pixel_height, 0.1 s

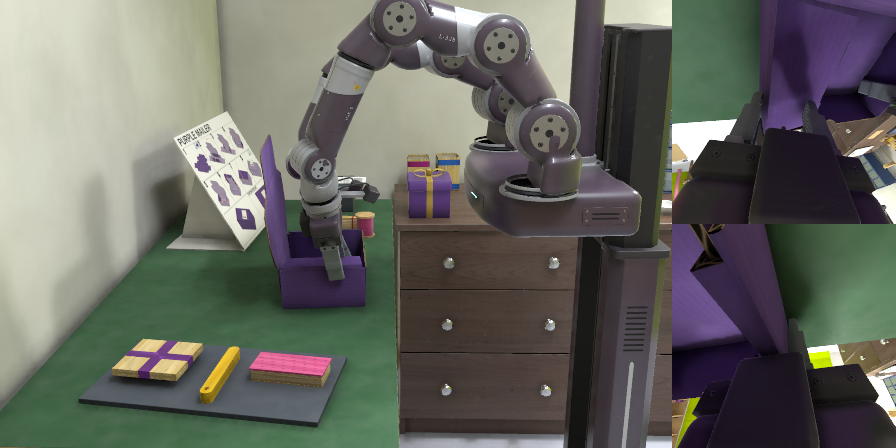R 6 535 1541, 39 92 0, 0 0 100, 14. L -11 475 1324, 16 94 31, 3 -32 95, 54. Base. Camera 561, -1 29 96, 100 2 0

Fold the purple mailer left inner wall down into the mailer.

R344254026500501498496 L342265077478504485499 B500500500
